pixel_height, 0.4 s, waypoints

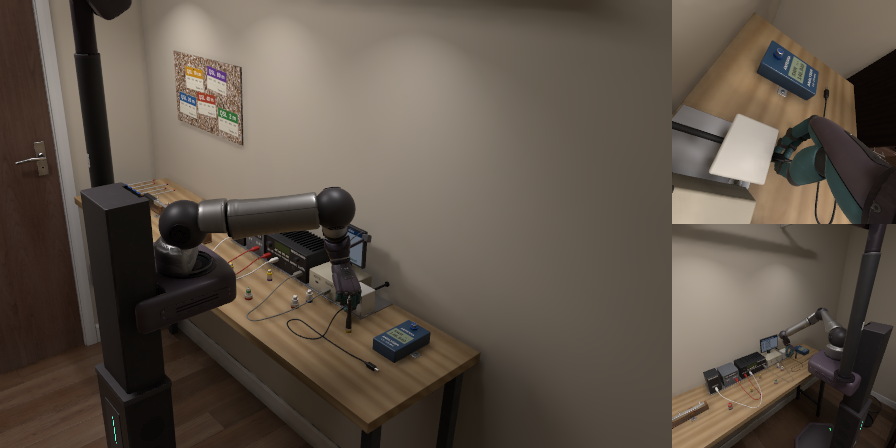R 69 922 1537, -11 97 22, 47 24 -85, 7, tips 14 37 124, 25 58 126, 6 60 125, -10 43 56, -22 41 51. Base. Camera 969, 2 40 92, 100 -4 0

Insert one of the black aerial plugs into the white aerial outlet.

R348301048501499499493t505529487i496483493m500486494r500500500l501499501 B500501500
